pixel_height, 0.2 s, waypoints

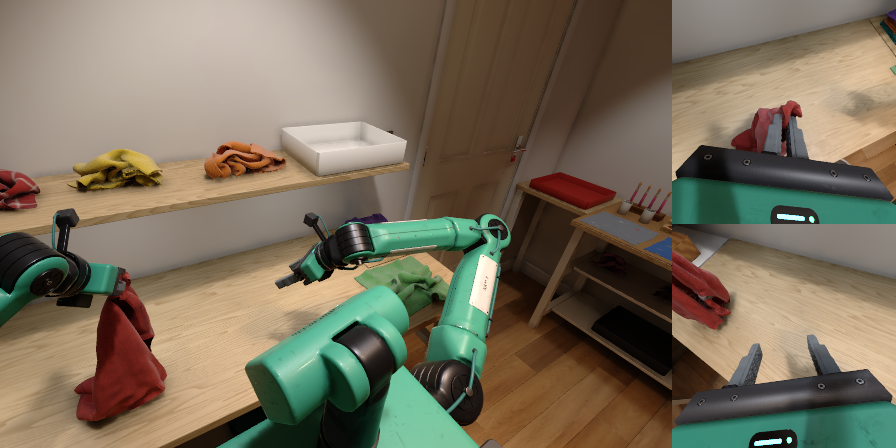R -83 533 649, -71 66 25, 35 2 94, 62. L -394 454 492, -1 75 67, 100 1 0, 7. Base. Camera 757, 3 51 86, 100 -7 0

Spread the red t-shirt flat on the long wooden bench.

R290274231502490505498 L113263354513497500498 B500500500
